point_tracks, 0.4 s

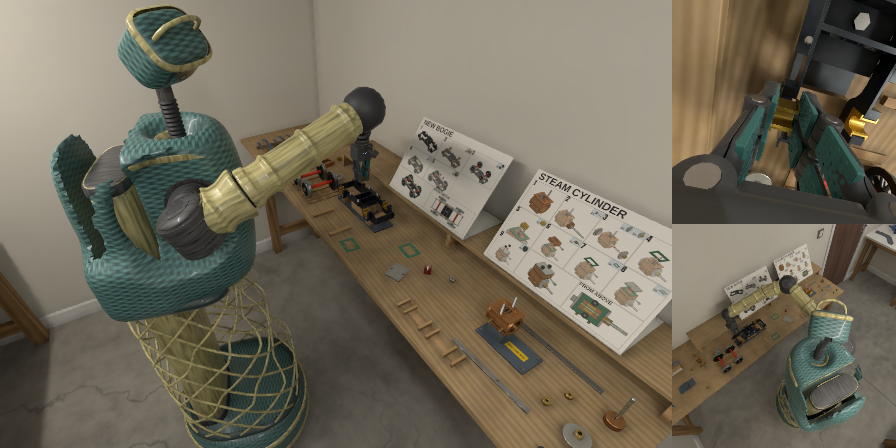R 110 -207 1560, 4 80 59, -88 31 -36, 20. Base. Camera 883, -4 -80 -60
0: (360.5, 149.2, 1.489)
1: (364.6, 173.7, 1.568)
2: (356.6, 176.2, 1.553)
base: (0.000, 0.000, 0.000)

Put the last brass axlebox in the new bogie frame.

0: (360.3, 149.6, 1.489)
1: (362.4, 174.7, 1.564)
2: (358.3, 176.0, 1.557)
